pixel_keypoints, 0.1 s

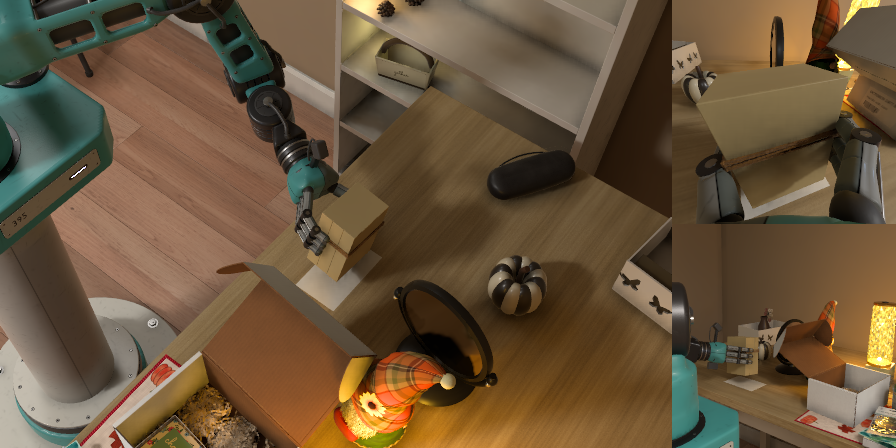R 10 10 1283, 50 82 -29, -82 34 -45, 84, tips 0 -56 123, 19 42 124, 0 43 124, -19 43 124. Camera 1155, 1 -57 -82

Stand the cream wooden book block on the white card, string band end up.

R466425512526502499475533513t500538501i500480499m500479499r500479499
